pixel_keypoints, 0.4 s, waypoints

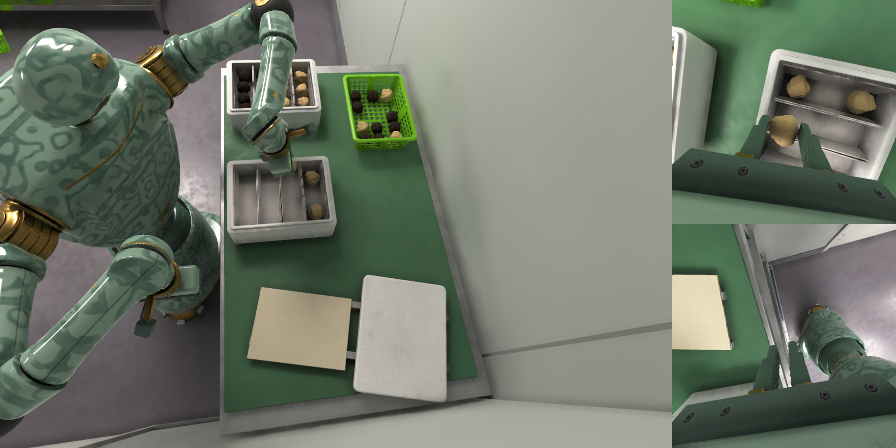R -315 148 742, -8 41 91, -99 8 -13, 14. L -120 -153 918, 11 18 98, 12 97 -19, 40. Base. Camera 921, 9 -41 -91

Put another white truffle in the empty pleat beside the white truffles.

R327582500 L441401547454439542451412540 B500500500
